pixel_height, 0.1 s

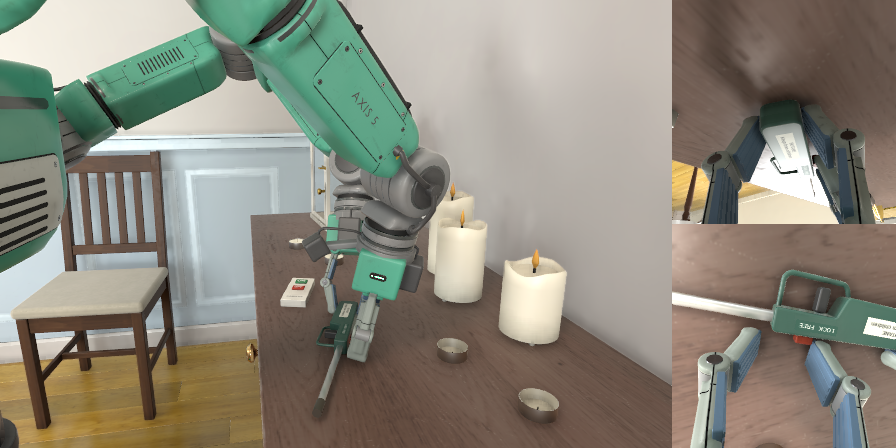R 30 280 514, -20 97 13, 19 -9 98, 38. L 17 281 613, -8 91 -42, 98 0 -18, 30. Camera 298, 0 25 97, 100 0 0

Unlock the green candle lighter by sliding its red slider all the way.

R361334022501501500499 L347305017500500500488
